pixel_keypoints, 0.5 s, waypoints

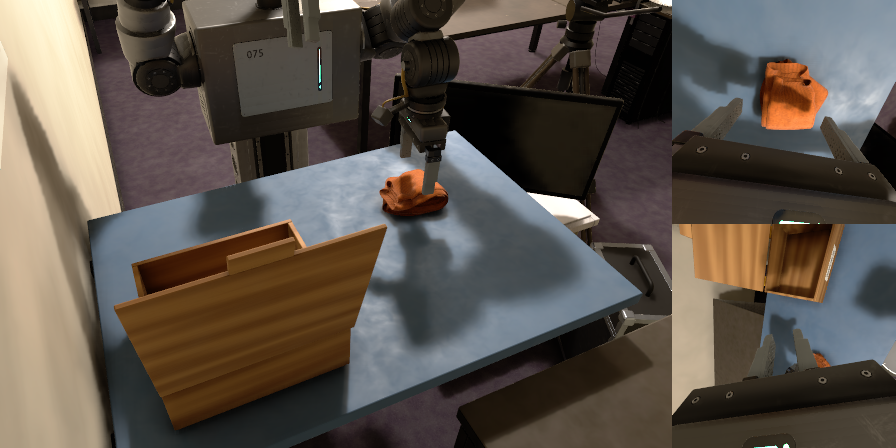R -46 -264 741, 9 99 9, -68 0 73, 26. L 150 -103 982, 0 75 66, -24 -64 73, 110. Base. Camera 652, 0 -75 -66

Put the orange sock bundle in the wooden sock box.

R459113500 L585374560567425553590483558 B500500500
